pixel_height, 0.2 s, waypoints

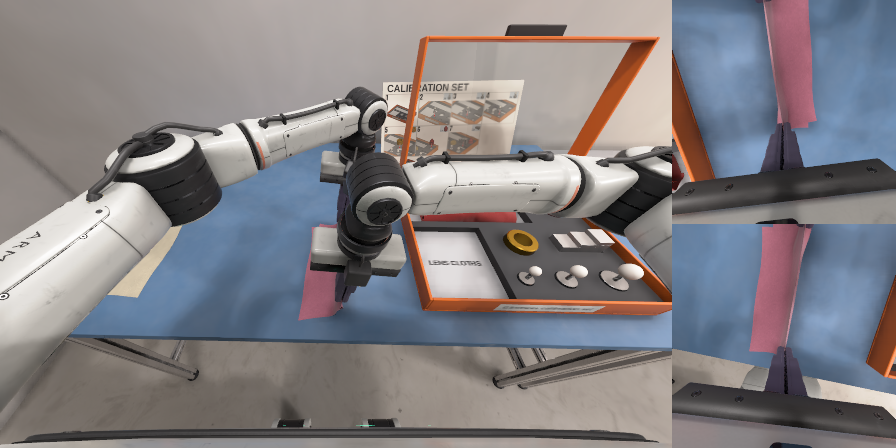R 11 410 189, -13 99 1, 99 13 -2, 2. L 15 410 397, -13 99 1, -99 -13 2, 2. Base. Head 0 48. Camera 470, 0 74 67, 100 0 0

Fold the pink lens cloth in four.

R330288080499500497498 L333209080499500497498 B500500500
